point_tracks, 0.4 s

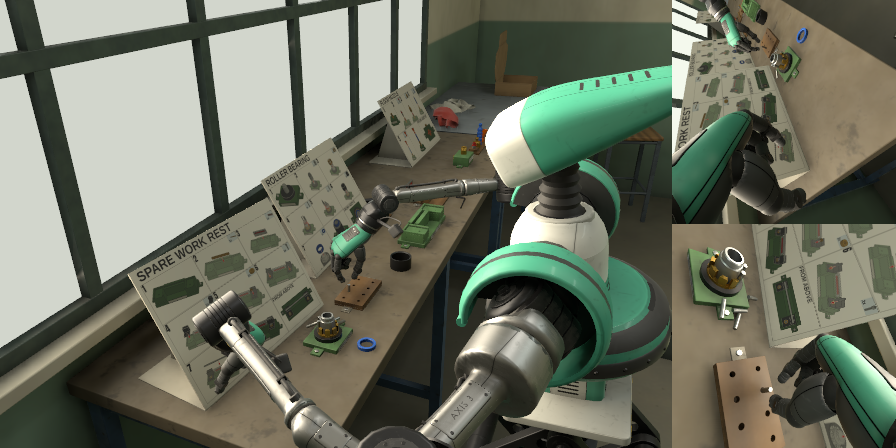R 31 132 1432, 3 84 55, -93 22 -28, 7, tips 15 31 124, 15 63 125, 7 44 74, -10 40 66, -22 39 60. L -175 256 971, -37 78 50, -41 34 -84, 39, tips 15 -10 125, 15 -83 126, 6 -44 74, -10 -40 66, -22 -39 59. Base. Camera 782, -3 -91 -42
0: (346.5, 236.2, 1.366)
1: (352.4, 274.2, 1.436)
2: (342.3, 276.8, 1.428)
3: (0.015, 0.031, 0.124)
4: (0.015, 0.063, 0.125)
5: (0.007, 0.044, 0.074)
6: (-0.010, 0.040, 0.066)
7: (-0.022, 0.039, 0.060)
10: (253.8, 323.9, 0.911)
11: (222.6, 382.7, 0.946)
12: (242.1, 363.4, 0.996)
13: (0.015, -0.010, 0.125)
14: (0.015, -0.083, 0.126)
15: (0.006, -0.044, 0.074)
16: (-0.010, -0.040, 0.066)
17: (-0.022, -0.039, 0.059)
base: (0.000, 0.000, 0.000)

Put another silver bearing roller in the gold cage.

0: (347.3, 243.7, 1.374)
1: (353.1, 281.1, 1.444)
2: (343.0, 283.7, 1.436)
5: (0.006, 0.044, 0.074)
7: (-0.021, 0.039, 0.060)
14: (0.015, -0.084, 0.126)
17: (-0.021, -0.040, 0.059)
